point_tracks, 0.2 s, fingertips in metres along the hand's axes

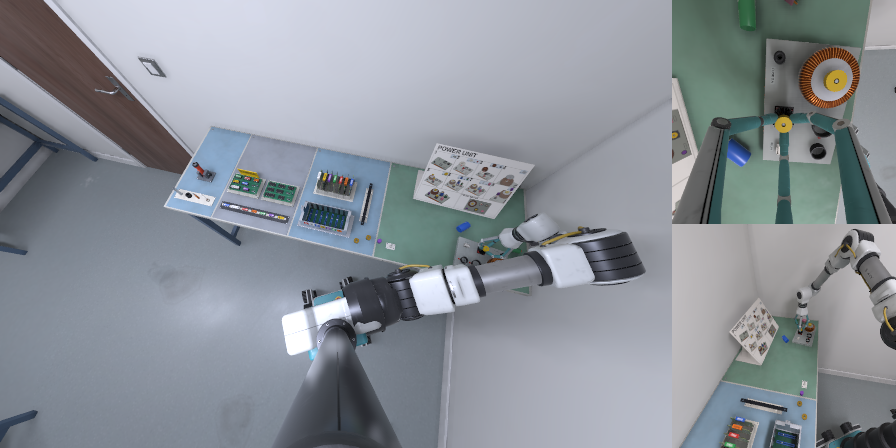R 694 114 1035, 1 36 93, -72 64 -25, 20, tips 0 -17 200, 14 8 200, -14 9 199. Base. Camera 1927, -1 -36 -93
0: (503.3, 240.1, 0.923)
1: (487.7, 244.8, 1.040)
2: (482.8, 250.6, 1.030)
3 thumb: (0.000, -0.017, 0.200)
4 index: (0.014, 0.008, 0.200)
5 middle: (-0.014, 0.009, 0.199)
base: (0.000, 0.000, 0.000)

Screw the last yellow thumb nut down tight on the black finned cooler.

0: (503.3, 239.9, 0.922)
1: (487.7, 247.0, 1.035)
2: (482.6, 248.1, 1.033)
3 thumb: (0.000, -0.004, 0.196)
4 index: (-0.002, 0.000, 0.194)
5 middle: (-0.001, -0.001, 0.194)
